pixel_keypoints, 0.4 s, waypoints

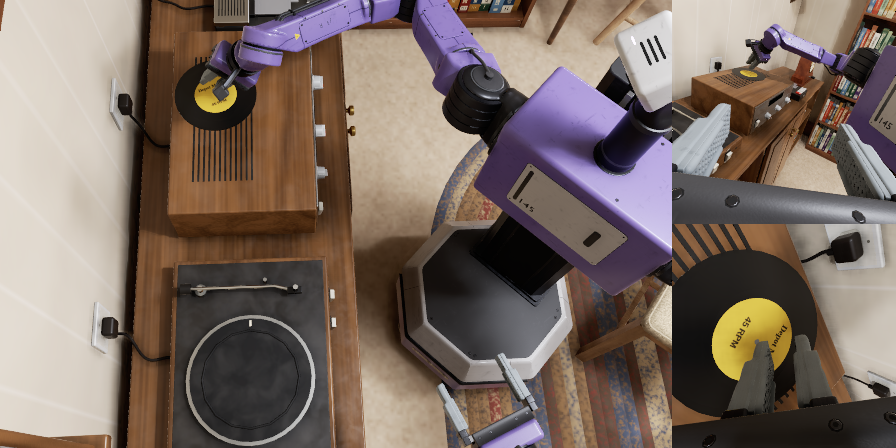R -257 -297 1410, -58 14 80, -76 -43 -48, 22. L 211 237 1046, -43 -82 37, 90 -42 11, 94. Camera 1416, 4 -36 -93

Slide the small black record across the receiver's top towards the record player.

R405260506 L676836500667702500602751500
